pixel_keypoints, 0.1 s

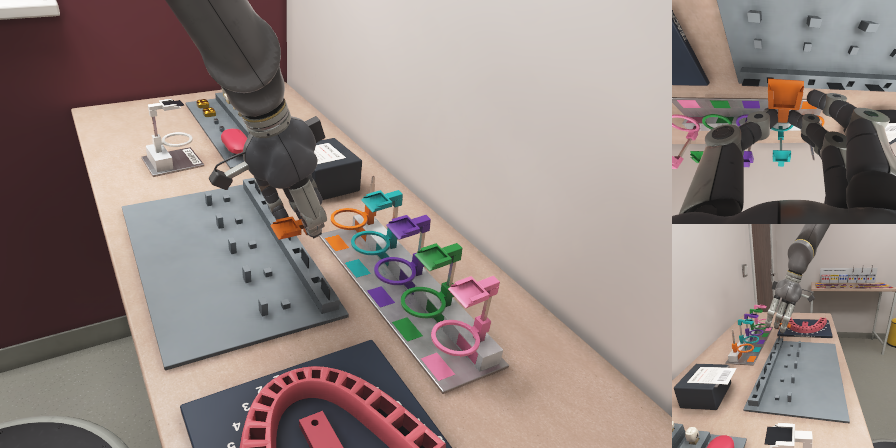R -44 -10 850, 24 68 69, -44 -56 71, 9, tips 0 -19 176, 30 38 178, 0 13 178, -30 38 178. Base. Camera 1463, 4 -83 -56

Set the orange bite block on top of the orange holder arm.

R464361533489457533484446525t500506498i500500500m500490496r500500500 B500500500
